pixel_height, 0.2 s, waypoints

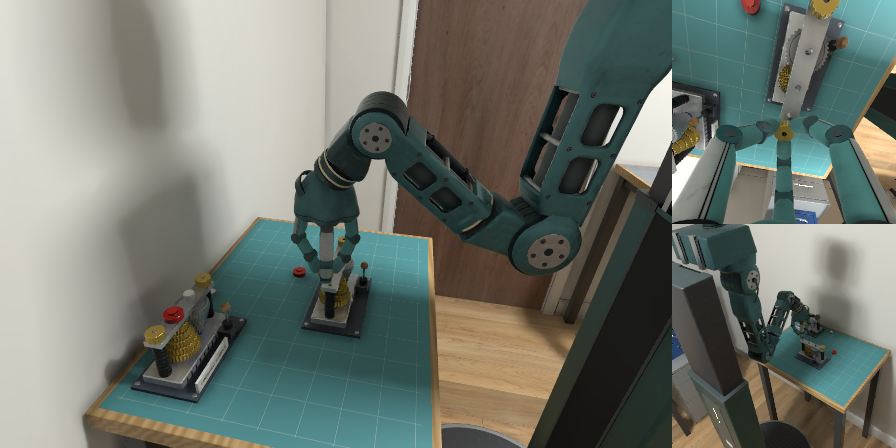R -8 335 488, 0 100 0, 88 0 -47, 18, tips 0 -16 153, 15 9 152, -16 9 153. Base. Camera 461, 1 47 88, 100 -3 0

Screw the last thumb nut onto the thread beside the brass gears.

R330266122501497500485t500510495i489494494m513491493 B500500500
